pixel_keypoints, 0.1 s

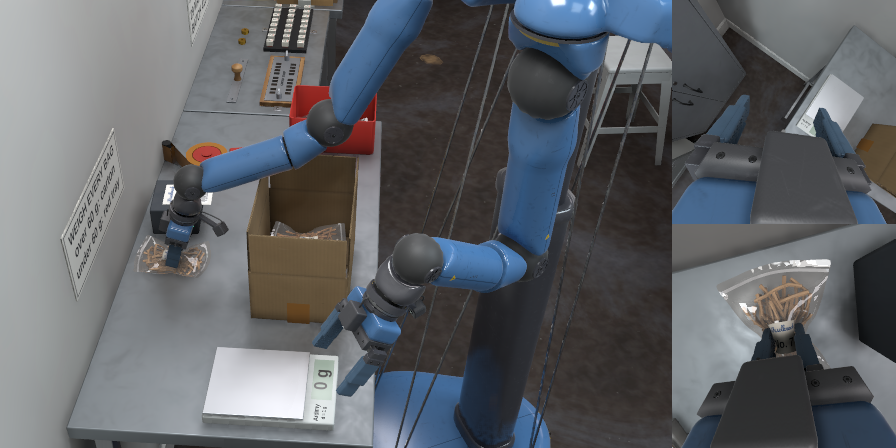R -369 73 1900, -28 72 63, 8 -64 77, 31. L -2 220 1309, -55 76 36, -37 -60 71, 94. Base. Camera 2112, 2 -77 -64

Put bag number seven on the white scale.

R347489500336556502340537499 L541625500484667501512749499 B500500500
